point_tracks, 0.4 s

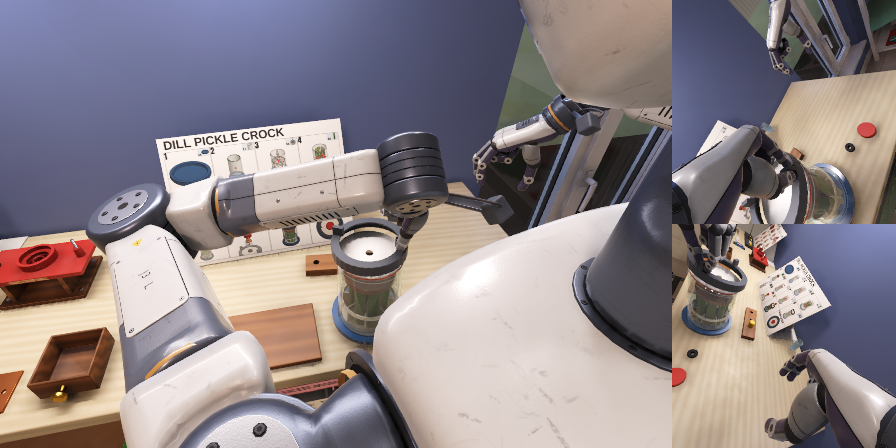R 336 -87 737, 2 78 63, -91 -24 33, 62, tips 14 8 124, 23 85 126, 6 85 125, -10 40 66, -22 39 60. L 108 27 594, -11 72 69, -34 62 -71, 0, tips 16 -39 124, 17 -56 125, 7 -45 63, -10 -43 56, -22 -41 51. Base. Camera 621, -2 -78 -63
0: (518.5, 123.5, 0.662)
1: (522.9, 183.9, 0.724)
2: (479.8, 175.8, 0.751)
3: (0.014, 0.008, 0.124)
4: (0.023, 0.085, 0.126)
5: (0.006, 0.085, 0.125)
6: (-0.010, 0.040, 0.066)
7: (-0.022, 0.039, 0.060)
10: (421.5, 180.4, 0.512)
11: (400.2, 243.4, 0.587)
12: (402.8, 235.4, 0.601)
13: (0.016, -0.039, 0.124)
14: (0.017, -0.056, 0.125)
15: (0.007, -0.045, 0.063)
16: (-0.010, -0.043, 0.056)
17: (-0.022, -0.041, 0.051)
base: (0.000, 0.000, 0.000)

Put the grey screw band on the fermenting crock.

0: (518.5, 123.5, 0.661)
1: (522.9, 183.9, 0.724)
2: (479.9, 175.7, 0.750)
3: (0.015, 0.008, 0.124)
6: (-0.010, 0.041, 0.066)
7: (-0.021, 0.039, 0.060)
10: (422.2, 182.4, 0.513)
11: (400.7, 245.0, 0.588)
12: (403.3, 236.9, 0.602)
13: (0.017, -0.060, 0.115)
14: (0.020, -0.035, 0.115)
17: (-0.021, -0.041, 0.051)
